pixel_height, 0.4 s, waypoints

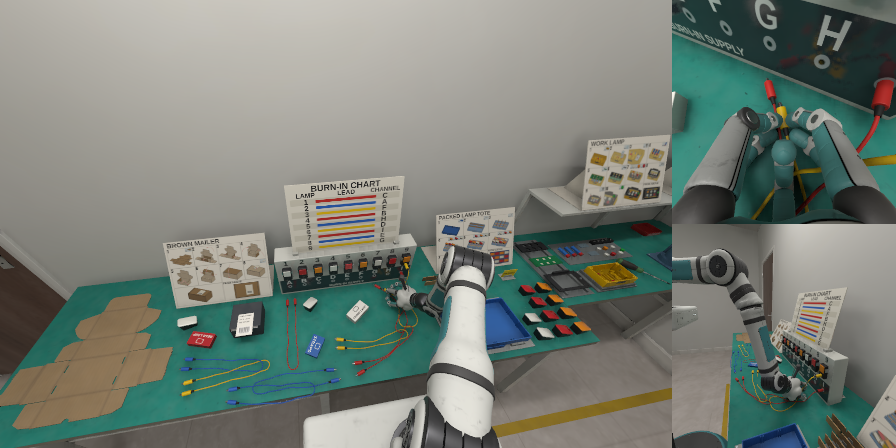R 255 997 685, -46 62 64, 77 64 -6, 19, tips 0 -16 146, 16 -5 147, 9 12 142, 13 -17 92, -15 -6 143. Base. Camera 1010, 0 64 77, 100 0 0

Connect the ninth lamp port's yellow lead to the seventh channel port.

R390292012500489500507t500500500i500500500m509505504r500500501l499499501 B500500500
